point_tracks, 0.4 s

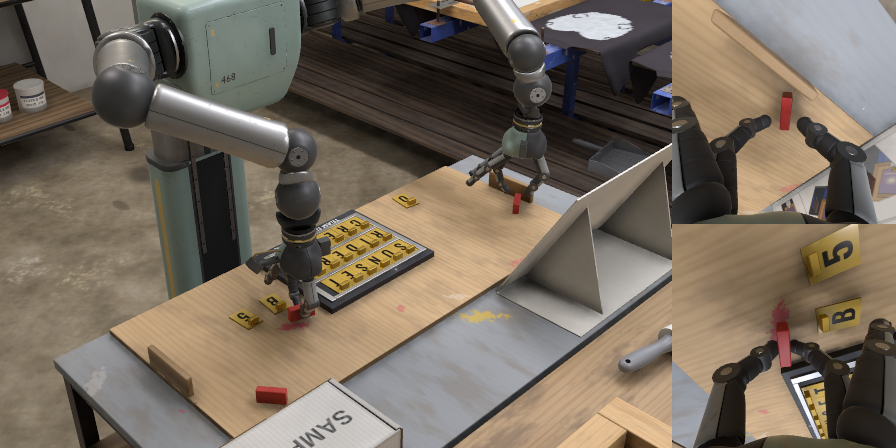R -63 148 1593, 0 83 55, -47 -49 74, 8, tips 0 -13 144, 23 95 136, 0 12 146, -23 93 137. L 395 -78 1915, -2 85 53, 97 15 -21, 29, tips 0 24 145, 23 -101 130, 0 -22 146, -23 -102 129. Base. Camera 987, -3 -86 -51
0: (298.6, 250.9, 1.527)
1: (303.7, 309.4, 1.583)
2: (297.1, 300.9, 1.604)
3: (0.000, -0.013, 0.144)
4: (0.023, 0.095, 0.136)
5: (0.000, 0.012, 0.146)
6: (-0.023, 0.093, 0.137)
10: (524.2, 137.4, 1.851)
11: (528.3, 188.7, 1.910)
12: (505.4, 185.5, 1.920)
13: (0.000, 0.024, 0.145)
14: (0.023, -0.101, 0.130)
15: (0.000, -0.022, 0.146)
16: (-0.023, -0.102, 0.129)
base: (0.000, 0.000, 0.000)

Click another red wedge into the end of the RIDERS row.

0: (300.1, 230.3, 1.513)
1: (304.1, 288.9, 1.571)
2: (298.1, 283.3, 1.585)
3: (0.000, 0.006, 0.135)
4: (0.023, 0.086, 0.141)
5: (0.000, -0.017, 0.129)
6: (-0.023, 0.081, 0.144)
10: (524.1, 137.3, 1.851)
11: (528.3, 188.6, 1.910)
12: (505.4, 185.4, 1.920)
13: (0.000, 0.025, 0.145)
14: (0.023, -0.103, 0.129)
15: (0.000, -0.023, 0.146)
